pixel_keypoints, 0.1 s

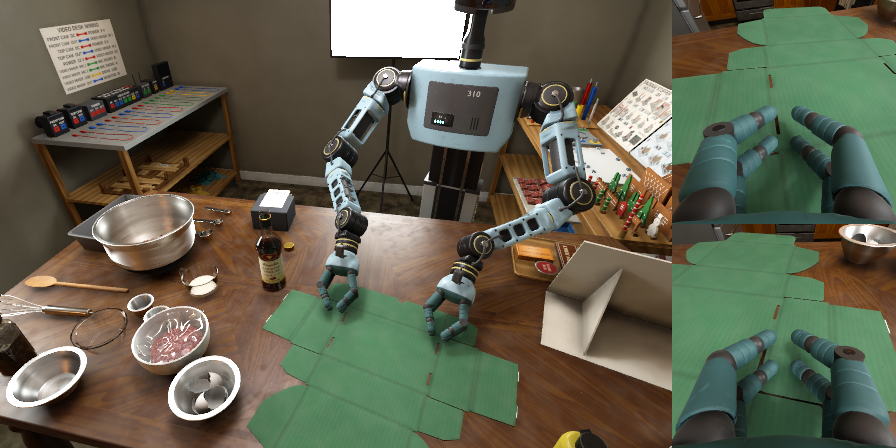R -2 196 885, -20 90 -38, -97 -13 20, 13, tips 19 -15 131, 19 15 131, -19 15 131, -19 -14 131. L 231 241 816, -47 84 -27, -83 -31 47, 14, tips 18 15 131, 19 -15 131, -19 -14 131, -19 15 131. Base. Camera 1581, -1 -83 -56

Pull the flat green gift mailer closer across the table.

R511543524511612527497609525t500500500i500500501m500501500r500495502 L623577538600641536612648541t500500501i500500500m500499501r500503500 B500500500
